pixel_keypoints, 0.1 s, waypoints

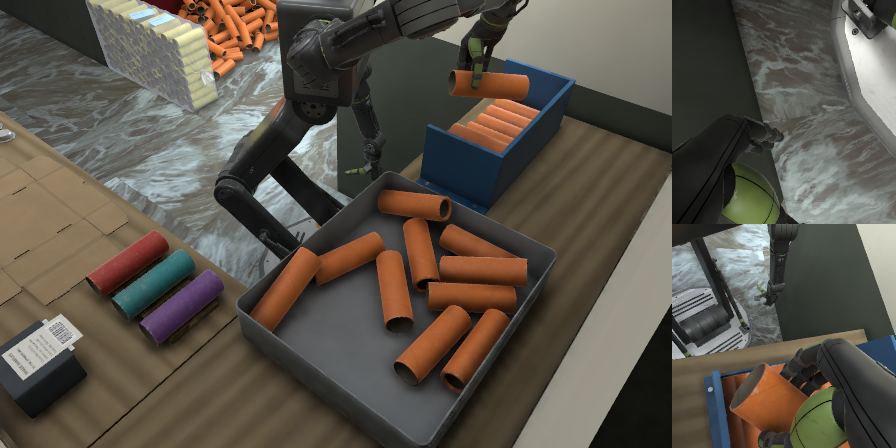R 299 -321 1170, -3 92 40, -13 -40 91, 50, tips 15 14 125, 21 78 126, 4 78 126, -12 78 121, -28 75 109. L 90 -166 2032, -62 30 73, -74 -52 -42, 96, tips 15 12 123, 21 -106 124, 4 -106 125, -13 -107 122, -28 -104 102. Base. Camera 1685, -1 -70 -71

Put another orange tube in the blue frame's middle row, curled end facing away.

R645192518638278523634274511t500517498i500491499m500494499r500497499l500500500 L543418500511423500533447500t500500500 B500500500
